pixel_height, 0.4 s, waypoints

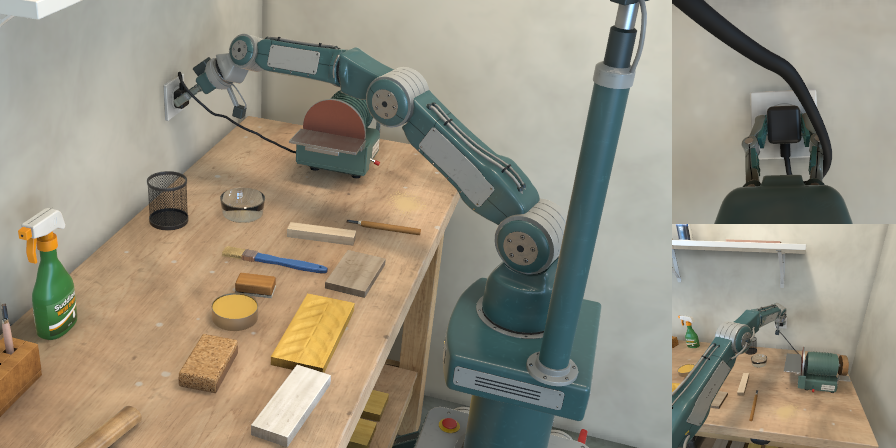R -299 726 1844, -75 62 23, -29 0 -96, 35. Base. Camera 926, 2 49 87, 100 -5 0

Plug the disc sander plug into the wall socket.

R183097201500500501490 B501500500
